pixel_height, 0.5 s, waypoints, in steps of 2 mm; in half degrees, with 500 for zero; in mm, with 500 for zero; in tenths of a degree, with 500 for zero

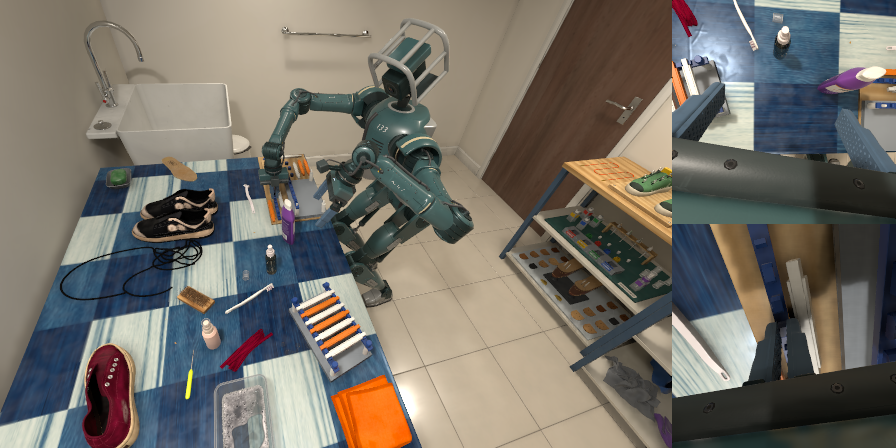R -175 824 1005, 0 100 0, 96 0 28, 8. L 10 579 661, -50 86 -6, -10 1 99, 110. Base. Camera 1594, 7 69 72, 100 -10 0

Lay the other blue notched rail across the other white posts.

R274191393500500500492 L318208508 B500500500
